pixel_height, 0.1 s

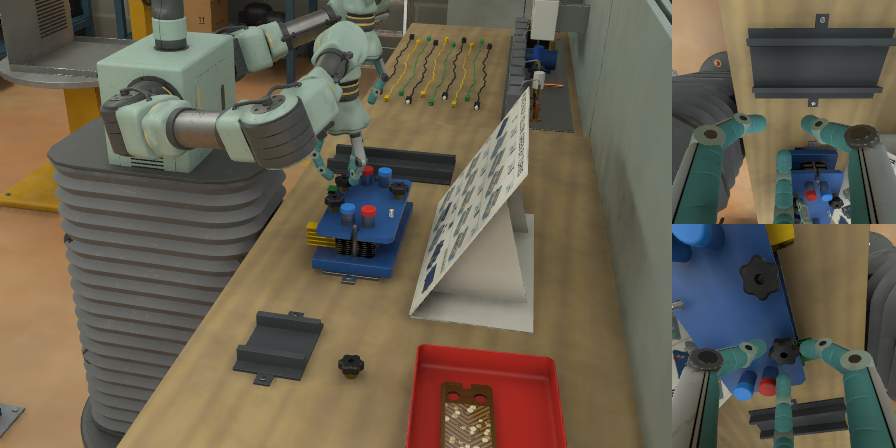R 23 576 1330, 4 100 4, -53 -1 85, 42, tips 0 -30 146, 24 14 146, -26 14 147. L 53 518 1591, 0 100 -1, 96 0 29, 43, tips 0 29 147, 26 -15 146, -25 -15 146. Base. Camera 692, 1 46 89, 100 -1 0

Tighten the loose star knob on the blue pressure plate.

R344171117497426498501t500500500i501500500m500500500 L357098175500500500501t500501500i500500500m500500500 B500500500
